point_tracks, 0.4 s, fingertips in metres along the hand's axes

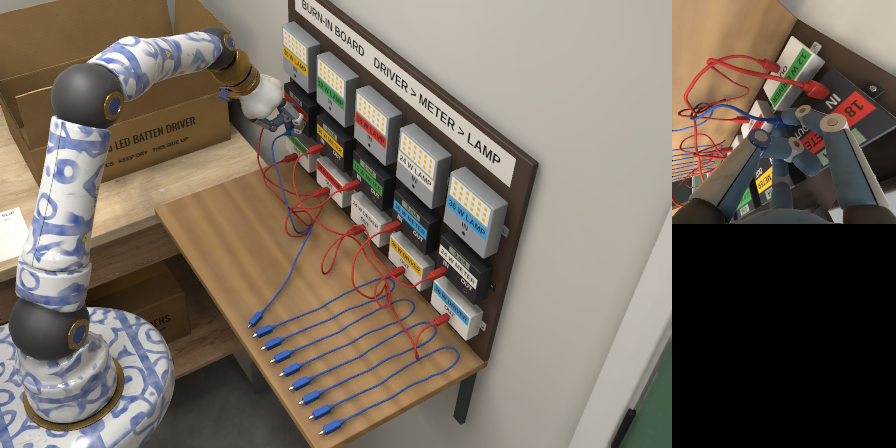R -88 -189 1510, 50 47 73, 70 -72 -2, 17, tips 0 28 99, 11 0 142, -12 0 143. Base. Camera 1053, 2 -73 -68
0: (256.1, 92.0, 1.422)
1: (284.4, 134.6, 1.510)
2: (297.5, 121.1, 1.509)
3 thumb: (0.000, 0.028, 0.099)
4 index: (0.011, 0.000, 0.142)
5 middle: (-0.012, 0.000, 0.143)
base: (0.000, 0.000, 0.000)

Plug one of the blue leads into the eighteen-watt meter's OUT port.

0: (264.4, 96.6, 1.412)
1: (290.1, 131.3, 1.512)
2: (298.6, 123.9, 1.510)
4 index: (-0.003, 0.000, 0.136)
5 middle: (0.003, 0.001, 0.136)
